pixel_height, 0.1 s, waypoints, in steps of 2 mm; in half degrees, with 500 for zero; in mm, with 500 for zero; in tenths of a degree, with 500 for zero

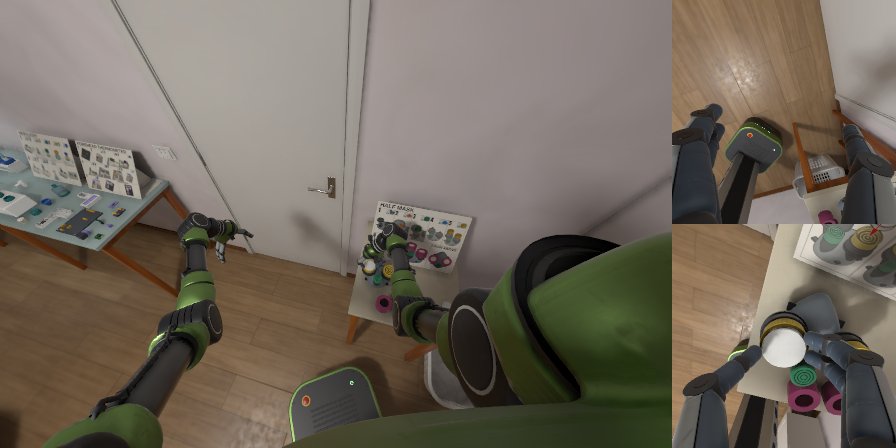R 159 929 490, 0 100 0, 98 -1 17, 46, tips 0 -33 146, 12 30 147, -12 30 147. L -419 802 506, -1 100 4, 63 -3 78, 126, tips 0 75 145, 12 -74 147, -12 -74 147. Base. Camera 1832, 0 79 62, 100 0 0

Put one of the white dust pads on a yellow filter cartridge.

R370262462500499500510t500496500i500506500m500507500 L235246515500500500500 B500501500
